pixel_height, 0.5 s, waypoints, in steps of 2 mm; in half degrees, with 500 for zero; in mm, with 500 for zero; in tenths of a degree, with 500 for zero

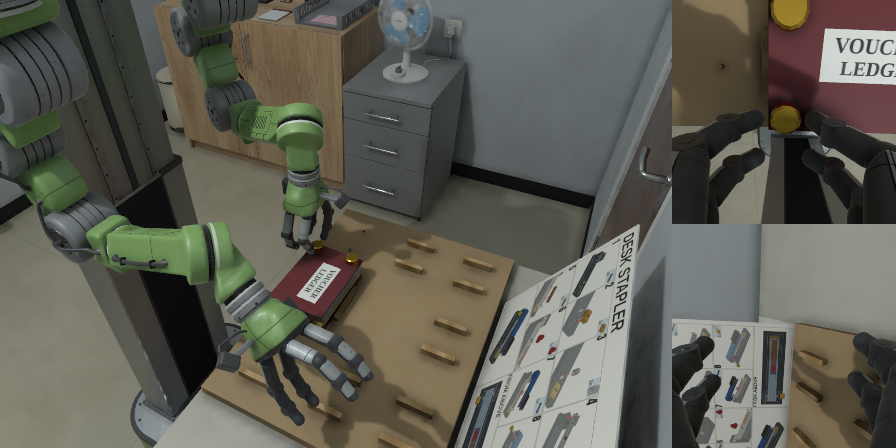R -26 600 357, 64 57 -52, -56 81 20, 114, tips 18 -65 147, 18 65 147, -18 65 147, -18 -65 146. L -70 672 751, 1 100 0, -48 0 -88, 33, tips 18 24 147, 18 -24 147, -18 -24 147, -18 25 146. Base. Camera 1619, -2 64 76, 100 3 0

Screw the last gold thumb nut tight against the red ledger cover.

R327395510t500499500i500499500m500500500r500500500 L309244474499368500501t500500500i500500500m500500500r500499500 B500500500
